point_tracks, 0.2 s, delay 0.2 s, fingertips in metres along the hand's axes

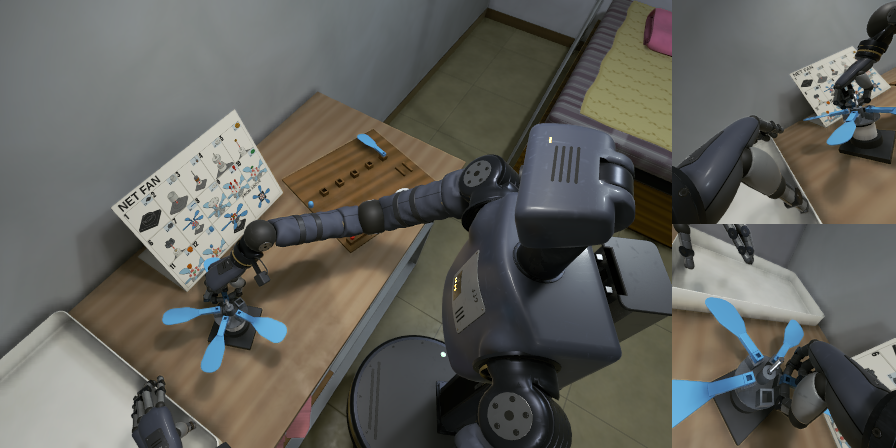R -276 193 1048, -5 69 72, -94 21 -26, 1, tips 16 36 106, 19 58 105, 6 45 63, -10 43 56, -22 42 51. L -336 375 862, -14 1 99, 58 81 8, 96, tips 15 12 123, 21 -106 124, 4 -106 125, -12 -107 122, -28 -104 102. Base. Camera 1088, 5 -57 -82
0: (218.4, 270.4, 0.962)
1: (229.7, 298.2, 1.051)
2: (221.5, 300.3, 1.046)
3 thumb: (0.016, 0.036, 0.106)
4 index: (0.019, 0.058, 0.105)
5 middle: (0.006, 0.045, 0.063)
6 ring: (-0.010, 0.043, 0.056)
7 little: (-0.022, 0.042, 0.051)
10: (157.2, 431.8, 0.743)
11: (190.3, 425.0, 0.866)
12: (156.4, 381.4, 0.857)
13 thumb: (0.015, 0.012, 0.123)
14 index: (0.021, -0.106, 0.124)
15 middle: (0.004, -0.106, 0.125)
16 ring: (-0.012, -0.107, 0.122)
17 little: (-0.028, -0.104, 0.102)
base: (0.000, 0.000, 0.000)

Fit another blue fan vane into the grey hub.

0: (218.0, 270.2, 0.960)
1: (230.9, 297.7, 1.050)
2: (219.6, 300.5, 1.043)
3 thumb: (0.015, 0.030, 0.107)
4 index: (0.018, 0.062, 0.105)
6 ring: (-0.011, 0.043, 0.055)
7 little: (-0.021, 0.041, 0.051)
10: (156.8, 431.7, 0.743)
11: (190.0, 424.9, 0.867)
12: (156.1, 381.4, 0.857)
